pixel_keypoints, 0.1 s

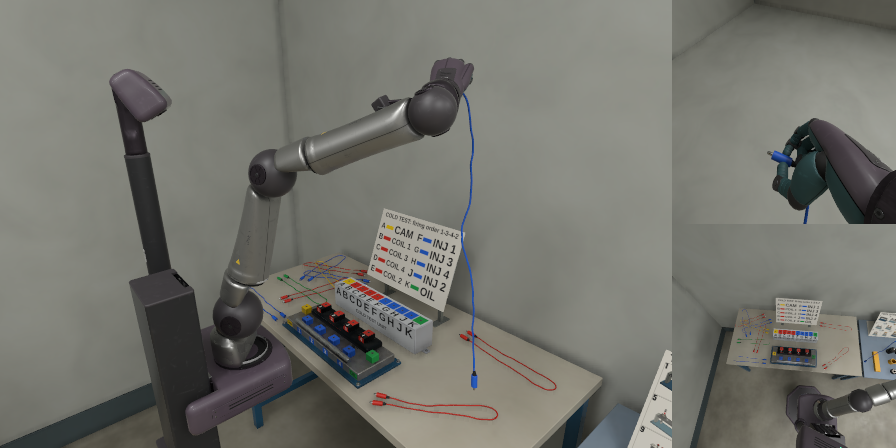R 233 -271 868, 38 11 92, 13 -99 7, 2, tips 18 34 106, 18 58 108, 6 45 63, -10 43 56, -22 42 51. Base. Camera 903, -4 -95 -32

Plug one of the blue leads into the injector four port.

R601263498609307499610296498t500508496i502492495m500500500r500500500l500500500 B500500500
